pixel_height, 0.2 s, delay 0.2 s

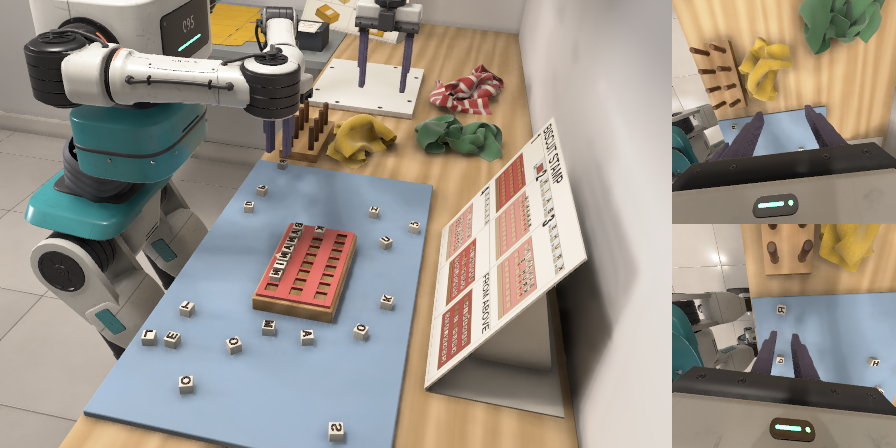R -90 580 1170, 0 100 -1, 92 0 -38, 27. L 124 460 1261, 0 100 0, 98 0 -21, 77. Base. Camera 664, 3 55 84, 100 -5 0

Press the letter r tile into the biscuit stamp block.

R281142075501500499500 L381082204 B500500500
